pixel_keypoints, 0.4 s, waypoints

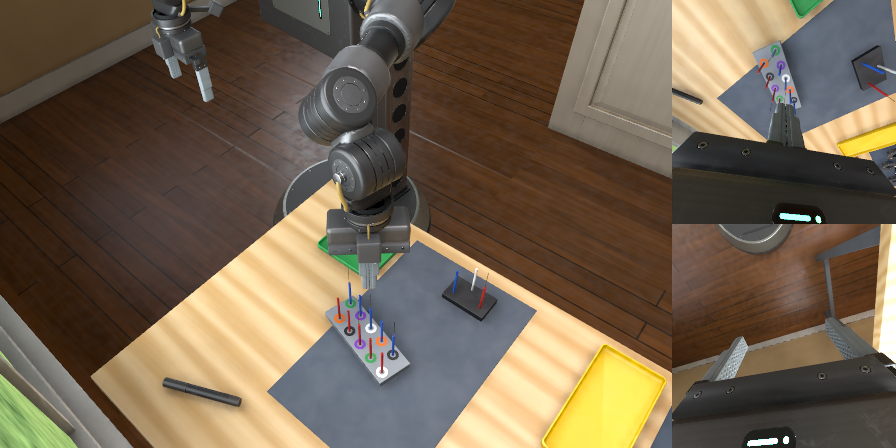R -293 -286 1110, 5 67 74, 68 52 -52, 110. L 49 81 818, 6 75 66, 100 -4 -4, 0. Camera 812, -5 -67 -74

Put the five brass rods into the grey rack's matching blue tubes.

R339205500 L531496511540586510523586510
